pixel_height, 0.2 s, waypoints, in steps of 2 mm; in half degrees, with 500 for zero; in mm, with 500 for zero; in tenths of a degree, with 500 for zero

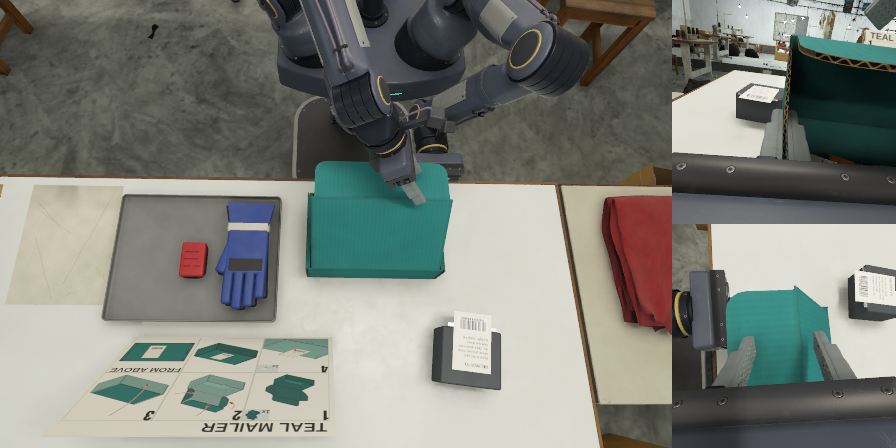R 171 712 312, 53 82 -24, -1 -27 -96, 60. L 239 809 296, 3 -3 -100, -100 -3 -3, 2. Base. Camera 1741, 3 95 31, 100 -3 0

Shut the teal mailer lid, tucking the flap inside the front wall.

R413188506500500500501 L438210466502500499498 B500500500
